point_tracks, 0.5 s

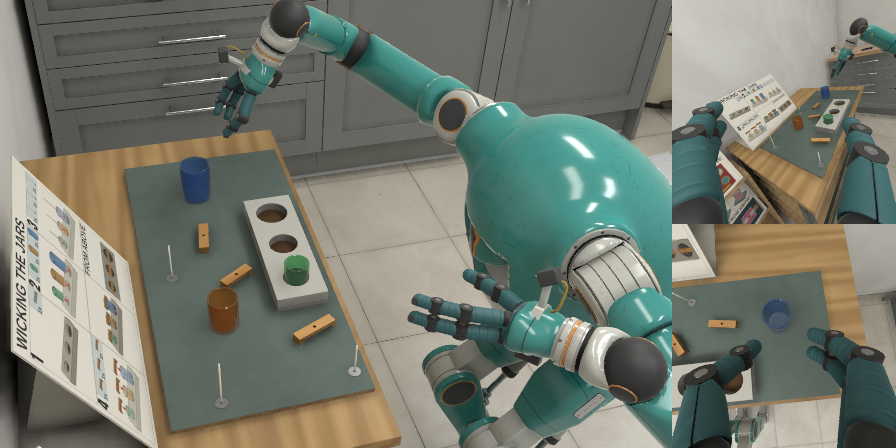R -208 -197 1593, -54 72 44, -22 -63 75, 50, tips 0 -34 145, 12 33 147, -12 33 146. L 142 87 1051, -83 -33 46, 54 -22 81, 126, tips 0 75 145, 12 -74 147, -12 -74 147. Camera 1040, 4 -77 -64
0: (257.0, 68.7, 1.540)
1: (228.0, 129.2, 1.567)
2: (223.3, 109.4, 1.620)
3: (0.000, -0.034, 0.145)
4: (0.012, 0.033, 0.147)
5: (-0.012, 0.033, 0.146)
10: (537.9, 329.4, 0.996)
11: (472.0, 276.4, 1.110)
12: (421.8, 309.8, 0.991)
13: (0.000, 0.075, 0.145)
14: (0.012, -0.074, 0.147)
15: (-0.012, -0.074, 0.147)

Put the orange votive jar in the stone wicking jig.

0: (254.9, 73.1, 1.530)
1: (227.2, 134.7, 1.557)
2: (221.9, 114.5, 1.610)
5: (-0.012, 0.033, 0.147)
10: (538.1, 329.1, 0.996)
11: (472.1, 276.2, 1.110)
12: (422.0, 309.6, 0.991)
